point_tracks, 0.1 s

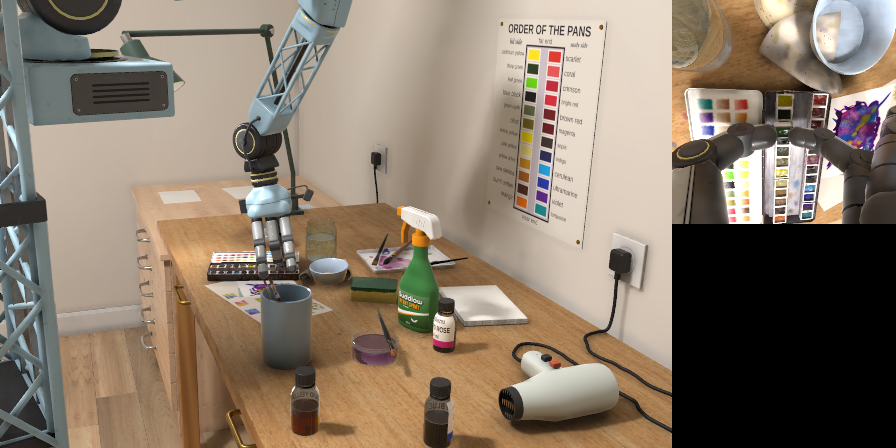R -128 84 1662, 16 97 17, 6 16 -98, 11, tips 0 -20 158, 30 118 163, 0 15 161, -30 115 164. Base. Camera 566, 1 -96 -27
0: (269.0, 208.2, 1.641)
1: (278.4, 258.6, 1.677)
2: (278.1, 261.5, 1.647)
3: (0.000, -0.020, 0.158)
4: (0.030, 0.118, 0.163)
5: (0.000, 0.015, 0.161)
6: (-0.030, 0.115, 0.164)
base: (0.000, 0.000, 0.000)

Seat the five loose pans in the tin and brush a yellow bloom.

0: (268.2, 208.5, 1.640)
1: (277.6, 259.4, 1.670)
2: (277.4, 261.3, 1.650)
3: (0.000, -0.018, 0.157)
4: (0.030, 0.119, 0.162)
5: (0.000, 0.012, 0.159)
6: (-0.030, 0.115, 0.165)
